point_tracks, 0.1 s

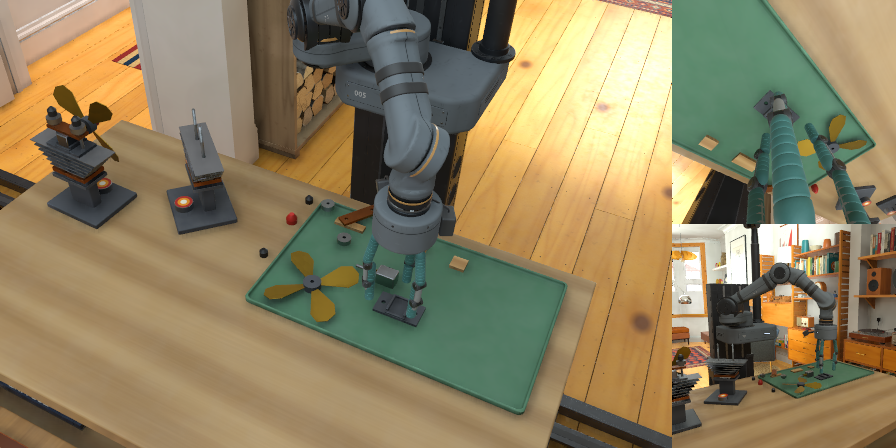R 99 113 1138, -3 73 68, -48 59 -65, 71. Base. Camera 899, 3 -74 -67
0: (402.4, 239.7, 1.056)
1: (406.5, 273.9, 1.168)
2: (382.9, 310.1, 1.109)
base: (0.000, 0.000, 0.000)

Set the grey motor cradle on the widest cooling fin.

0: (404.4, 248.2, 1.065)
1: (407.5, 281.6, 1.176)
2: (386.1, 318.5, 1.115)
